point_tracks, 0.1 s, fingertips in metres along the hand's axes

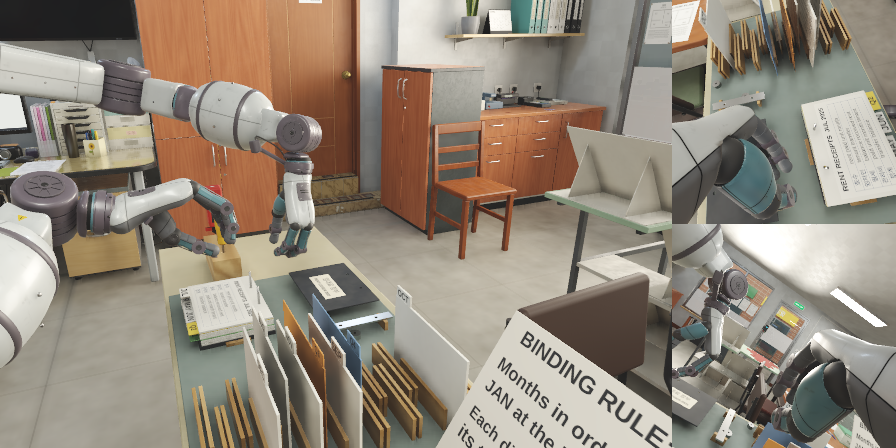R -198 27 813, 62 62 48, 69 -72 3, 14, tips 21 41 153, 34 75 155, 9 76 155. L -131 44 1110, -42 71 56, -50 -70 51, 18, tips 21 -39 153, 30 -77 154, 6 -77 155. Base. Camera 1351, -2 -94 -34
0: (159.5, 192.4, 0.756)
1: (209.2, 246.5, 0.812)
2: (223.5, 231.8, 0.814)
3 thumb: (0.021, 0.041, 0.153)
4 index: (0.034, 0.075, 0.155)
5 middle: (0.009, 0.076, 0.155)
10: (297.4, 203.5, 1.042)
11: (274.0, 236.2, 1.119)
12: (281.2, 248.0, 1.100)
13 thumb: (0.021, -0.039, 0.153)
14 index: (0.030, -0.077, 0.154)
15 middle: (0.006, -0.077, 0.155)
base: (0.000, 0.000, 0.000)

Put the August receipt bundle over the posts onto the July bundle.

0: (179.9, 185.8, 0.741)
1: (218.2, 248.8, 0.794)
2: (235.0, 236.4, 0.798)
4 index: (0.034, 0.075, 0.154)
10: (297.4, 203.2, 1.042)
11: (274.1, 235.9, 1.120)
12: (281.3, 247.8, 1.100)
13 thumb: (0.021, -0.038, 0.153)
15 middle: (0.006, -0.078, 0.154)
